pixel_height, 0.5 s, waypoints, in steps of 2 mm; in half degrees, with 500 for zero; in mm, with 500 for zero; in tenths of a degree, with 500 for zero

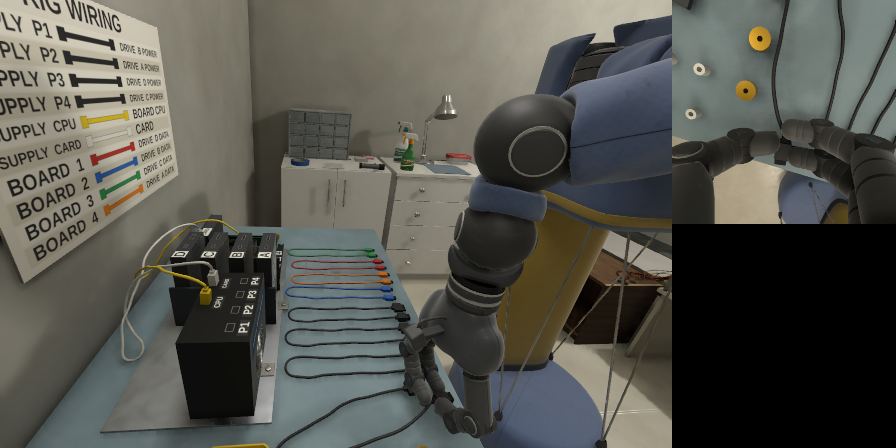R 168 392 284, -4 100 -2, -36 1 93, 4, tips 0 -16 158, 15 7 159, -15 14 160. Base. Camera 1231, 3 41 91, 100 -7 0

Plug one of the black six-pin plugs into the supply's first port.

R426376439494503524497t500512492i500493495m500488493 B500500500
